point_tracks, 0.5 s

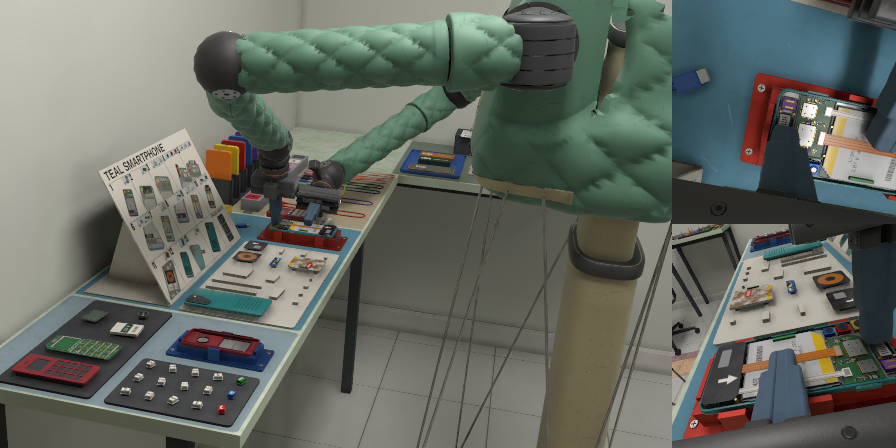R -69 -9 2053, -23 58 -78, -97 -14 18, 0. L -151 -16 2045, -2 86 51, 97 14 -20, 0. Base. Camera 723, 7 -94 -33
0: (319.5, 193.3, 2.147)
1: (311.7, 219.9, 2.051)
2: (304.1, 218.8, 2.054)
10: (274.0, 174.2, 1.983)
11: (278.8, 217.1, 2.043)
12: (271.2, 216.0, 2.047)
base: (0.000, 0.000, 0.000)

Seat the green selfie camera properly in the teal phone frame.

0: (319.8, 197.1, 2.149)
1: (312.2, 225.4, 2.056)
2: (304.5, 224.3, 2.060)
10: (272.9, 175.1, 1.984)
11: (277.6, 217.7, 2.044)
12: (269.8, 216.8, 2.047)
